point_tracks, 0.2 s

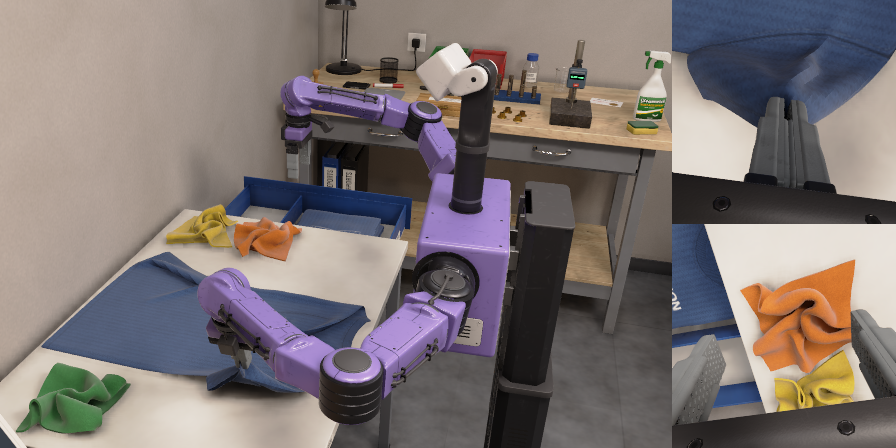R -102 -158 1988, -2 89 46, -27 44 -86, 94. L -185 270 1439, 7 71 70, 96 13 -23, 3. Base. Camera 1159, 2 -89 -46
0: (297.7, 124.3, 1.933)
1: (304.3, 158.1, 2.037)
2: (291.5, 173.6, 1.940)
10: (231.9, 321.8, 1.354)
11: (247.8, 359.6, 1.436)
12: (237.0, 357.6, 1.441)
base: (0.000, 0.000, 0.000)

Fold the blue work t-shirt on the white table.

0: (297.8, 124.3, 1.933)
1: (304.4, 158.2, 2.037)
2: (291.6, 173.6, 1.940)
10: (247.5, 286.4, 1.407)
11: (257.5, 332.5, 1.473)
12: (247.8, 330.7, 1.478)
